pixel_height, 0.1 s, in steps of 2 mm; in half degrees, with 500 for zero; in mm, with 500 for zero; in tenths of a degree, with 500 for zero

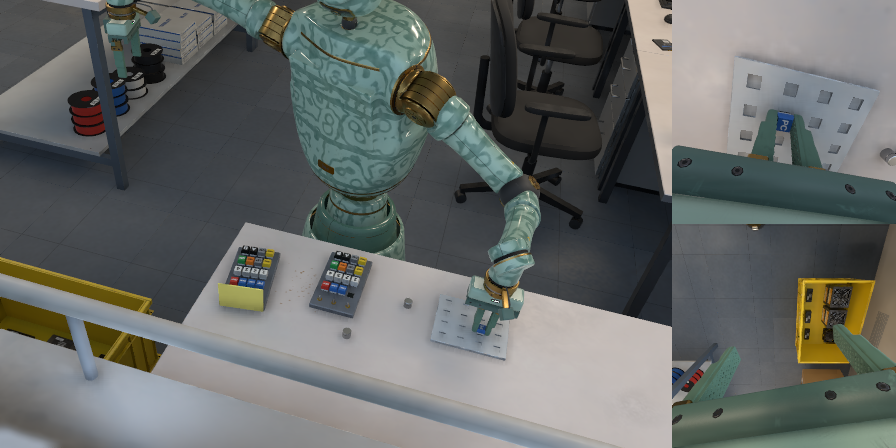R -474 763 1492, 0 100 0, -5 0 -100, 110. L 393 1051 911, -7 100 -3, -96 -6 27, 17. Base. Camera 1817, 4 65 76, 100 -7 0

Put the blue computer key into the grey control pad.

R129061527 L482324386500500500483 B500500500
